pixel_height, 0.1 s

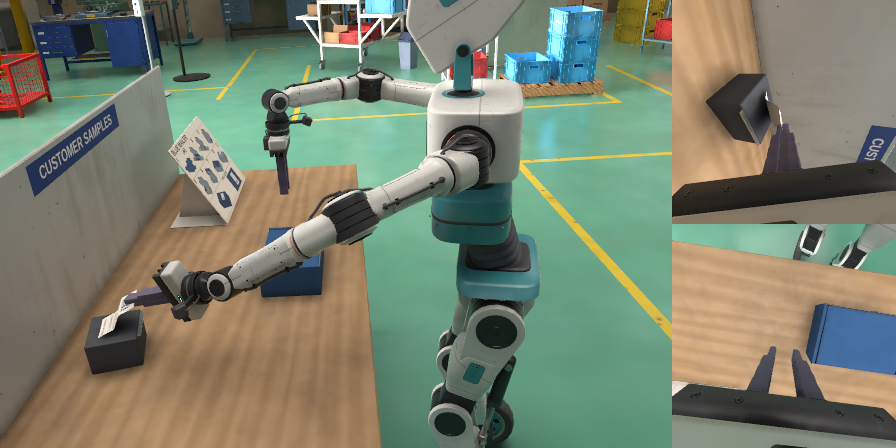R -191 644 1613, 0 100 0, -1 0 -100, 30. L -490 681 1093, -90 30 31, -34 -94 -8, 0. Base. Camera 820, -3 43 90, 100 6 0

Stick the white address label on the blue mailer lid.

R284187176500500500500 L135287168500501498500 B500500500
